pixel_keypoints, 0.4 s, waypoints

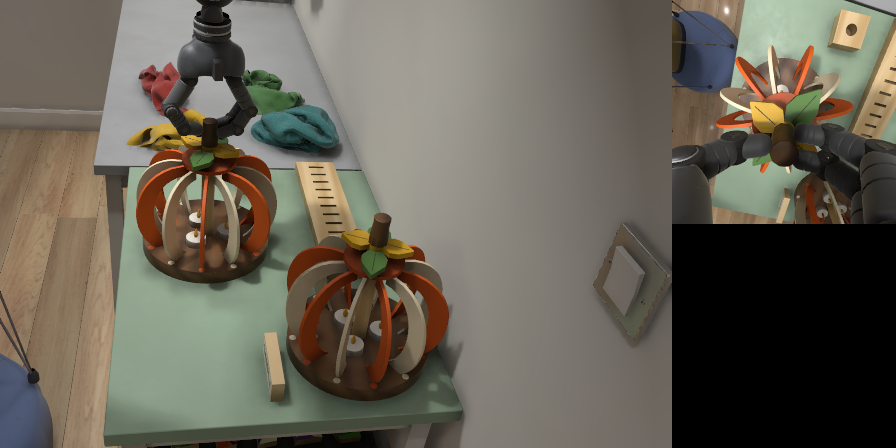R -223 -160 1210, -13 81 57, 92 -12 38, 20, tips 0 -23 158, 15 19 160, -15 19 160. Base. Camera 830, 13 -81 -57

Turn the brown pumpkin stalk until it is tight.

R375269500365365501384363499t500499500i500501500m500501500 B500500500
